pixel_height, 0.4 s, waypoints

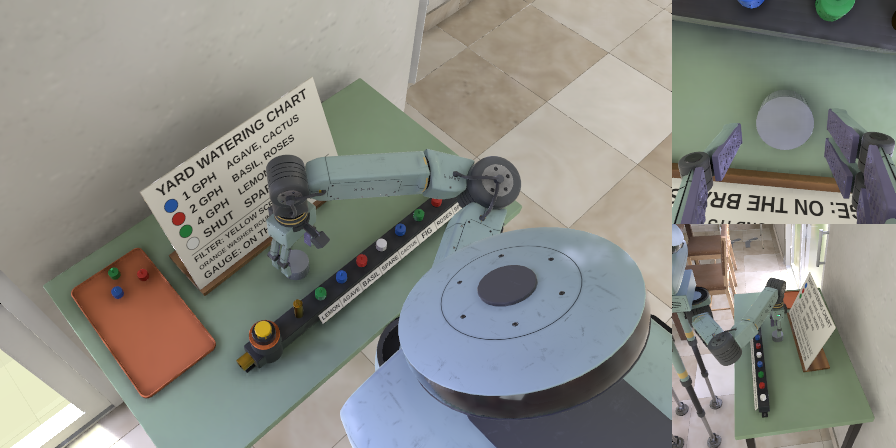R -83 1088 612, 0 100 -1, -65 0 -76, 70. Base. Camera 1160, 0 85 53, 100 0 0

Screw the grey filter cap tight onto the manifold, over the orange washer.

R294261029501500500500 B500500500
